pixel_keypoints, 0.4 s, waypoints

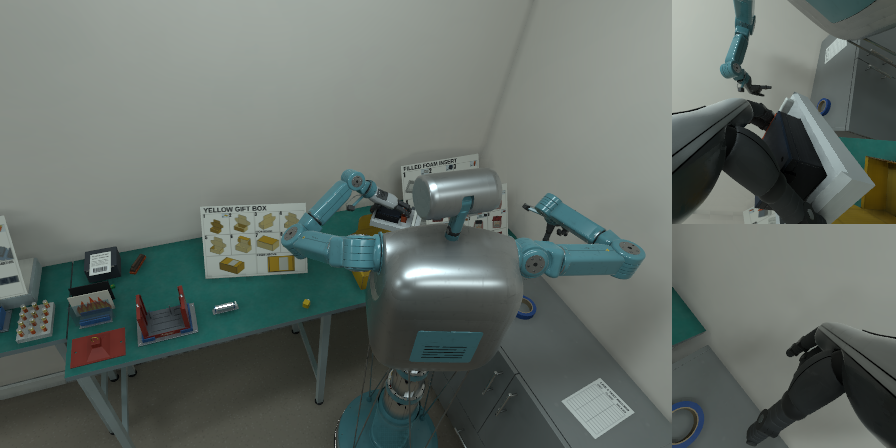R 813 54 1695, 8 81 59, 87 -34 35, 69, tips 15 -11 123, 15 104 124, 6 44 74. L 203 -39 1683, 27 45 85, -93 -10 35, 96, tips 16 24 117, 21 -112 119, 4 -110 123. Base. Camera 1472, 6 -73 -68

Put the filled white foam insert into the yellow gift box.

R723481501708527501725514501t500501500i501500500m500500500 L548457501539480501569484501t497487504i499510504m500513502 B473488544
